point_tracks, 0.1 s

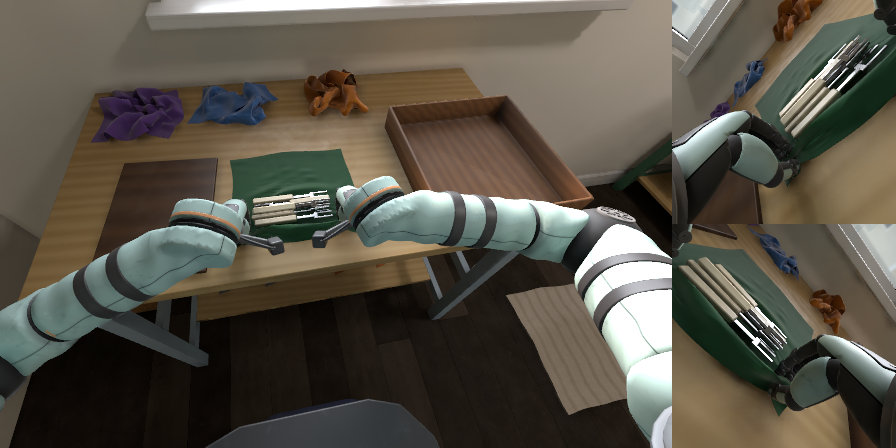R 16 -5 572, -5 51 86, -18 -85 50, 6, tips 13 32 103, 18 50 104, 3 51 104. L -166 20 546, -5 52 86, 18 85 -50, 7, tips 13 -32 103, 17 -50 104, 4 -52 104. Base. Camera 488, 5 -54 -84
0: (349.2, 180.6, 0.469)
1: (344.7, 226.2, 0.565)
2: (342.1, 214.8, 0.578)
3: (0.013, 0.032, 0.103)
4: (0.018, 0.050, 0.104)
5: (0.003, 0.051, 0.104)
10: (226.9, 194.8, 0.443)
11: (244.4, 240.6, 0.539)
12: (243.9, 227.7, 0.552)
13: (0.013, -0.032, 0.103)
14: (0.017, -0.050, 0.104)
15: (0.004, -0.052, 0.104)
base: (0.000, 0.000, 0.000)

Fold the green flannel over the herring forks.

0: (349.5, 182.6, 0.469)
1: (346.1, 232.8, 0.560)
2: (341.4, 212.2, 0.583)
3: (0.013, 0.019, 0.105)
4: (0.018, 0.059, 0.105)
5: (0.003, 0.058, 0.105)
10: (227.7, 197.5, 0.444)
11: (245.1, 247.8, 0.535)
12: (244.3, 225.4, 0.558)
13: (0.012, -0.018, 0.105)
14: (0.018, -0.060, 0.105)
15: (0.003, -0.059, 0.105)
